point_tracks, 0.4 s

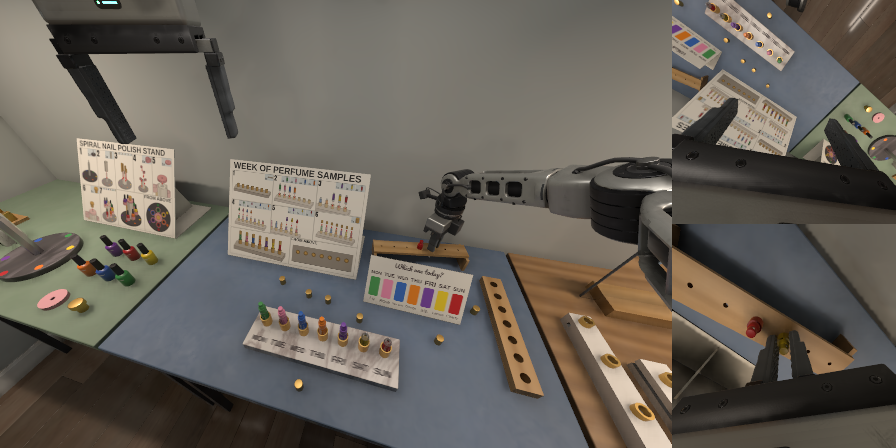R 292 63 668, 0 77 64, 75 -42 51, 15. L -190 -115 270, 0 76 64, -99 10 -12, 110. Base. Camera 548, 0 -76 -64
0: (445.8, 212.1, 0.591)
1: (429.7, 247.0, 0.659)
2: (435.9, 241.5, 0.677)
10: (113.5, -17.3, 0.193)
11: (117.3, 130.5, 0.262)
12: (233.2, 125.1, 0.278)
base: (0.000, 0.000, 0.000)

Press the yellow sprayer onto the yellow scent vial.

0: (447.6, 207.5, 0.582)
1: (432.5, 242.2, 0.654)
2: (436.1, 239.0, 0.664)
